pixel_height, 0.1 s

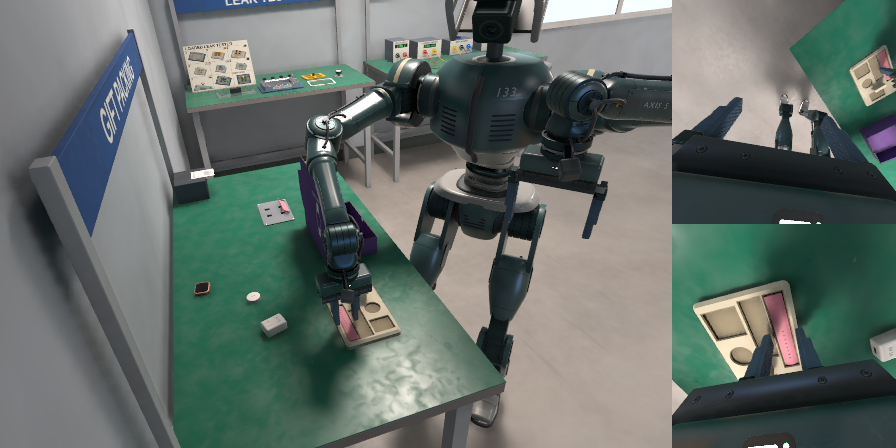R -19 686 714, 0 100 1, -95 0 -31, 32. L 331 400 621, 0 100 0, -84 0 54, 110. Base. Camera 718, -3 53 85, 100 6 0

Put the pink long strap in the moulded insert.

R331307044500500500514 L546220318 B500500500
